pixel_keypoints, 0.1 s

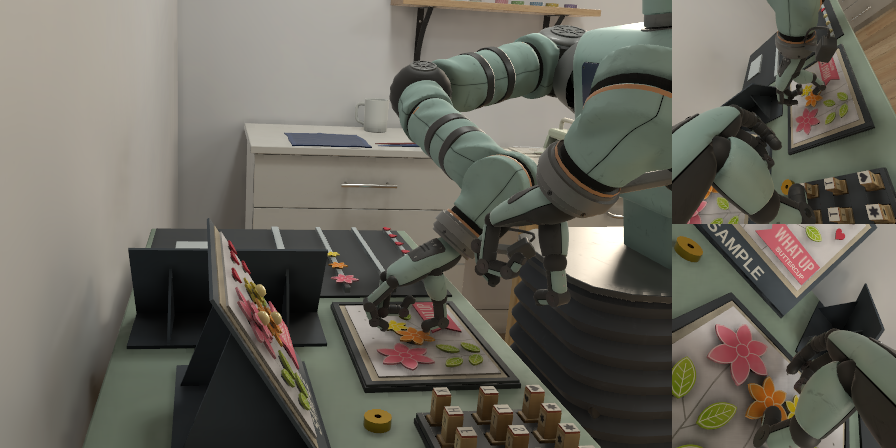R 79 126 831, -10 96 25, -98 -5 -18, 24, tips 13 14 90, 13 65 91, 5 37 62. L 158 64 633, -6 96 26, 61 24 -76, 25, tips 13 -13 91, 13 -65 92, 6 -36 63. Base. Camera 1152, 5 -96 -26

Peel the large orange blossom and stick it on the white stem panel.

R573511498574660497541658498t500500500i500500500m500500500 L694407500699620497655594503t500500500i500500500m500500500 B500500500
